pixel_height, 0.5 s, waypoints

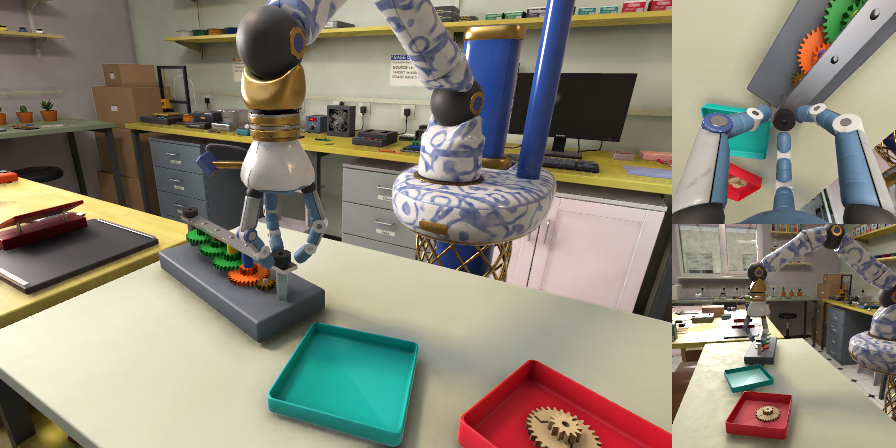R -70 219 472, 1 100 0, 61 0 79, 33, tips 0 -25 146, 21 13 146, -21 12 146. Camera 327, 0 36 93, 100 -1 0

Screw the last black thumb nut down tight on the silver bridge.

R281251108500501500491t500505500i496497500m504498500
